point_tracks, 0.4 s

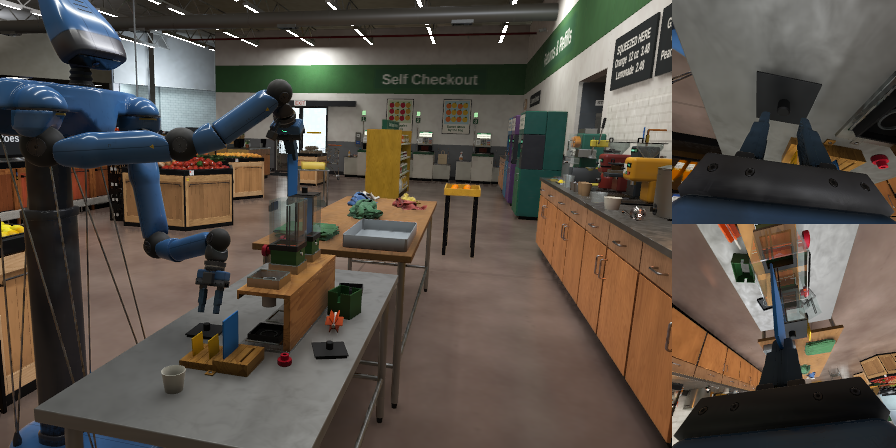R -138 -221 1624, 12 73 68, -97 -7 24, 3. L -402 270 1596, -10 98 -16, 98 7 -20, 40. Base. Camera 634, 3 -98 -18
0: (285.1, 122.0, 1.543)
1: (295.4, 154.3, 1.621)
2: (288.6, 154.0, 1.627)
10: (213.2, 270.5, 1.616)
11: (216.7, 309.3, 1.590)
12: (199.1, 307.4, 1.602)
base: (0.000, 0.000, 0.000)

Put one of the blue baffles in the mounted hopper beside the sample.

0: (285.5, 124.5, 1.545)
1: (295.3, 156.6, 1.624)
2: (289.3, 156.4, 1.629)
10: (213.2, 270.5, 1.616)
11: (216.6, 309.3, 1.590)
12: (199.1, 307.4, 1.602)
